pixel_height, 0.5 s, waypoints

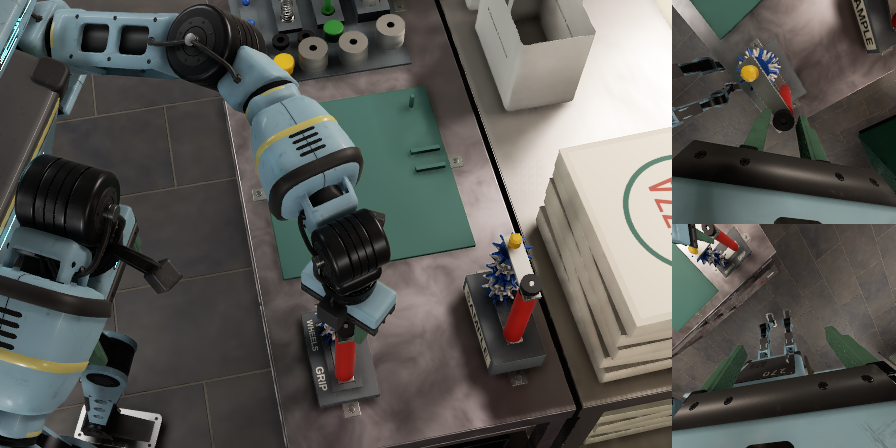R -232 930 461, 0 100 0, -21 0 -98, 110. L 18 1158 546, -1 100 1, 81 1 -58, 36. Base. Camera 1334, 0 86 52, 100 0 0

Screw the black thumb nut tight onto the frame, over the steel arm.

R113304403 L345323175500468499500 B500500500
